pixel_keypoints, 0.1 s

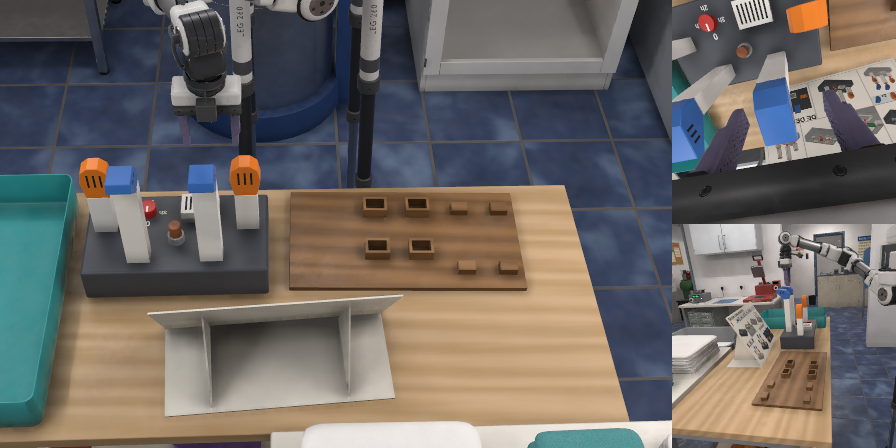R -215 -149 1640, -3 65 76, 100 -2 6, 71. Base. Camera 1541, 3 -65 -76

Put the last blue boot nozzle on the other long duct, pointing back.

R392268518366348517427346517 B500500500
